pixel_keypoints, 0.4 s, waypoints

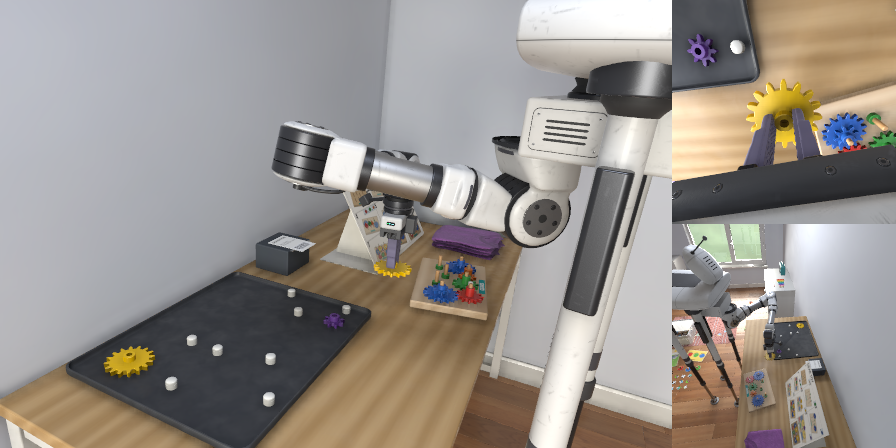R 133 86 1088, -5 95 30, 35 -27 90, 21. Base. Camera 553, 5 -95 -32

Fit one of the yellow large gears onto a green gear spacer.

R601473587595543594596539575
